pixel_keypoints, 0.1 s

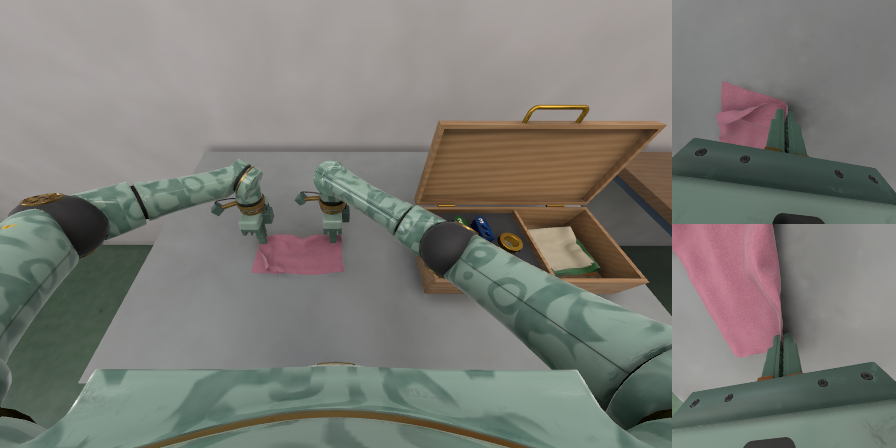R -8 40 667, 0 71 71, -1 -71 71, 2. L -217 44 668, 0 71 70, 1 -70 71, 2. Base. Head 0 54. Camera 591, 0 -58 -81

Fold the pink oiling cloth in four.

R496473500496525495496513504 L416475501429512513425529489 E499500
